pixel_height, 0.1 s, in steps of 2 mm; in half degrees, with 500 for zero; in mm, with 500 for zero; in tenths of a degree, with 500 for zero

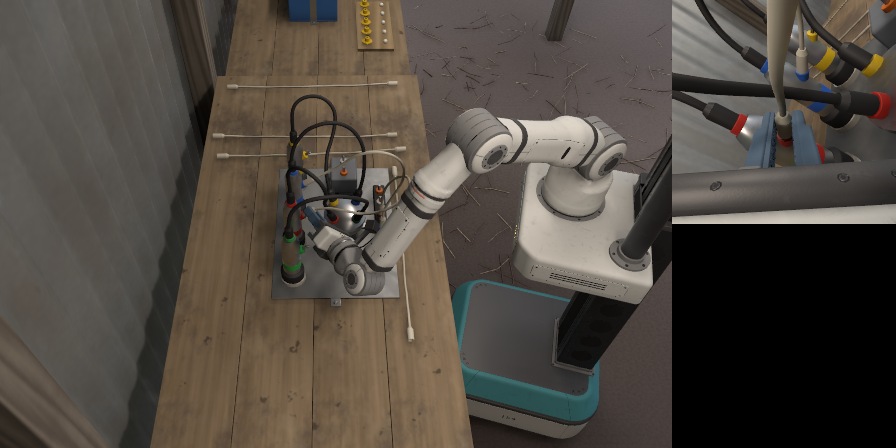R -54 1078 911, -51 6 86, 56 78 28, 14. Base. Camera 2057, 0 77 63, 100 0 0

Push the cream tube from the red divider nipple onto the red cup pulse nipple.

R304215483498497498486 B500500500
